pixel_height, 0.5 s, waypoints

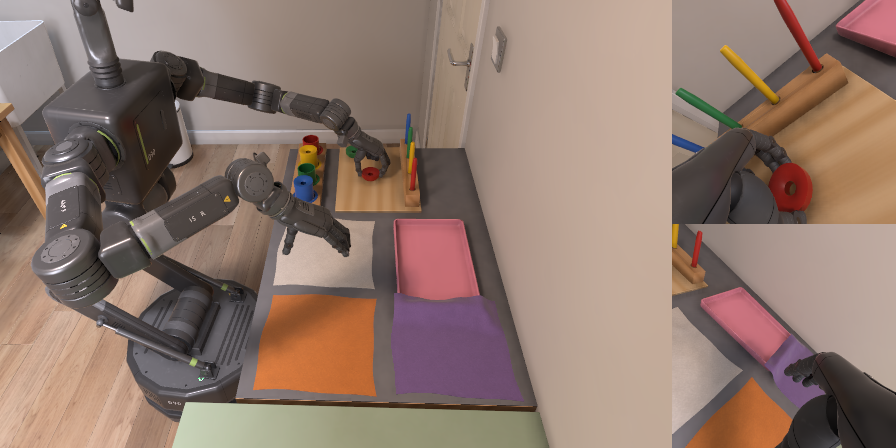R -68 679 688, 0 100 0, 99 0 12, 96, tips 15 -12 123, 21 106 124, 4 106 125, -13 107 122, -28 104 102. L 78 864 1200, -1 100 0, -100 -1 0, 47, tips 15 -15 125, 23 -77 125, 6 -76 125, -10 -40 59, -21 -40 53. Base. Camera 891, -2 67 74, 100 4 0

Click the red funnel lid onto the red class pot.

R314246211t500500500i500500500m500500500r500500500l500500500 L368158073500500500485t503466491i499517497m500518495r500498497l500499497 B500500500
